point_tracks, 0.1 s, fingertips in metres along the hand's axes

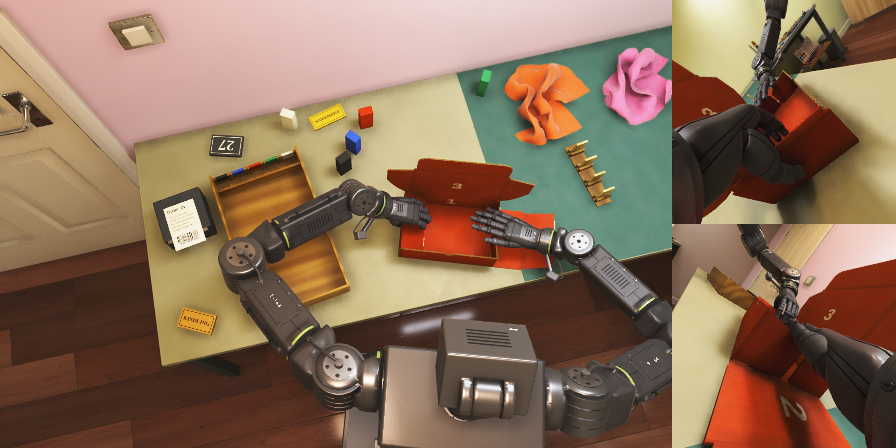R 384 41 1482, -52 14 84, -77 -50 -39, 24, tips 42 88 63, 22 121 81, 3 129 86, -14 121 82, -34 104 71. L 181 2 1466, 25 26 93, -96 -4 27, 45, tips 13 -11 105, 18 -68 105, 3 -69 105, -10 -65 102, -23 -67 91. Base. Camera 1448, -5 -31 -95
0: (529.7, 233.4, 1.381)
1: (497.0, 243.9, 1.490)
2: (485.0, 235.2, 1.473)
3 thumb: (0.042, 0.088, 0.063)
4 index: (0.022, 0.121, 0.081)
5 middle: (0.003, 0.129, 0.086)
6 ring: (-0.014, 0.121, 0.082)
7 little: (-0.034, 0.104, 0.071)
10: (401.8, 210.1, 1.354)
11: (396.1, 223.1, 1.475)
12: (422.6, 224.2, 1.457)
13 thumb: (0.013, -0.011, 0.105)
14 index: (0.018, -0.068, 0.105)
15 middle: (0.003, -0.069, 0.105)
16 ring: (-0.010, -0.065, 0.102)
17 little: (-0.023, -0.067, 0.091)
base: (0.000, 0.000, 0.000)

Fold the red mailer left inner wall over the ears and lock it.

0: (528.2, 233.7, 1.390)
1: (496.3, 246.1, 1.499)
2: (483.8, 236.8, 1.482)
3 thumb: (0.042, 0.087, 0.064)
4 index: (0.022, 0.120, 0.081)
7 little: (-0.035, 0.097, 0.078)
10: (403.5, 218.0, 1.364)
11: (395.8, 221.3, 1.487)
12: (418.1, 222.9, 1.476)
13 thumb: (0.012, -0.017, 0.104)
14 index: (0.018, -0.064, 0.105)
15 middle: (0.003, -0.065, 0.105)
16 ring: (-0.010, -0.063, 0.102)
17 little: (-0.023, -0.064, 0.091)
